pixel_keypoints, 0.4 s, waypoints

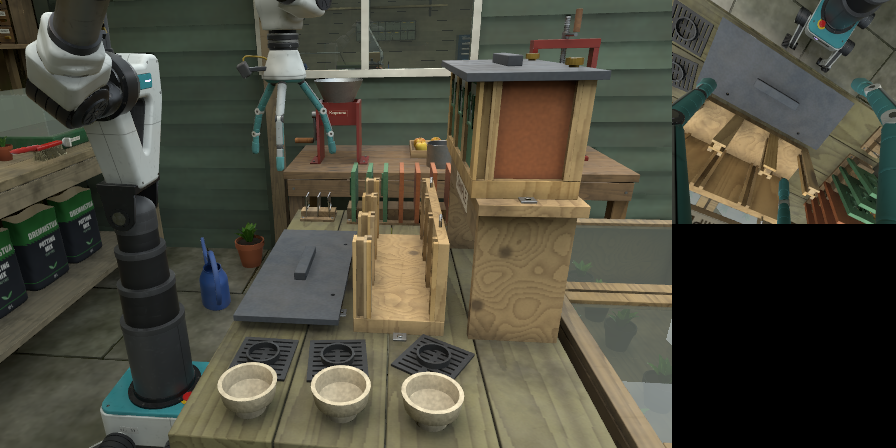R -96 -145 991, 2 93 36, 9 -36 93, 175, tips 0 -96 200, 83 48 200, -83 48 200. Base. Camera 500, -2 -93 -36

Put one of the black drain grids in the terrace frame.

R448302483444410490458380479t500512500i490494500m510494500
